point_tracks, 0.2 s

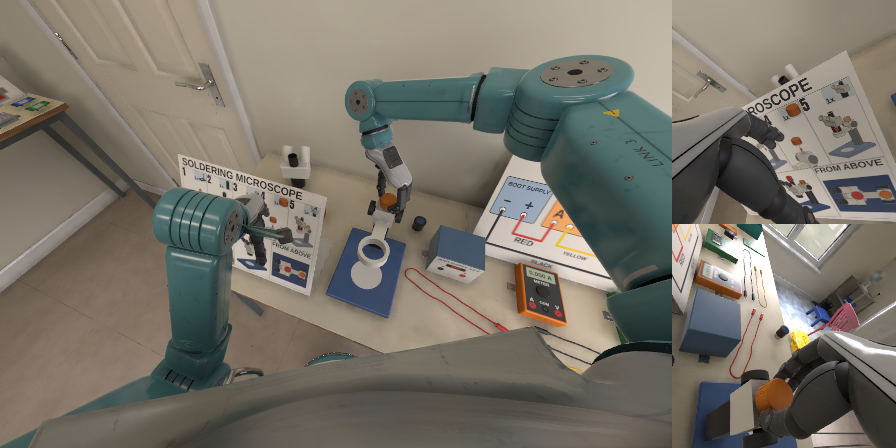R 127 -59 548, 0 57 82, 52 70 -49, 32, tips 15 23 125, 22 70 126, 4 69 125. L -154 22 477, 0 57 82, 16 81 -56, 96, tips 15 12 123, 21 -106 124, 4 -106 125. Base. Camera 647, 0 -57 -82
0: (399.4, 158.4, 0.449)
1: (381.0, 191.7, 0.560)
2: (394.6, 205.6, 0.535)
3: (0.015, 0.023, 0.125)
4: (0.022, 0.070, 0.126)
5: (0.004, 0.069, 0.125)
10: (242.7, 195.1, 0.379)
11: (261.2, 258.3, 0.444)
12: (262.3, 211.9, 0.510)
13: (0.015, 0.012, 0.123)
14: (0.021, -0.106, 0.124)
15: (0.004, -0.106, 0.125)
base: (0.000, 0.000, 0.000)

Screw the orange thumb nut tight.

0: (399.9, 158.5, 0.449)
1: (386.3, 193.0, 0.558)
2: (389.9, 204.1, 0.538)
3: (0.017, 0.045, 0.118)
4: (0.021, 0.056, 0.121)
5: (0.005, 0.065, 0.123)
10: (243.0, 195.0, 0.379)
11: (261.4, 258.3, 0.444)
12: (262.4, 211.9, 0.510)
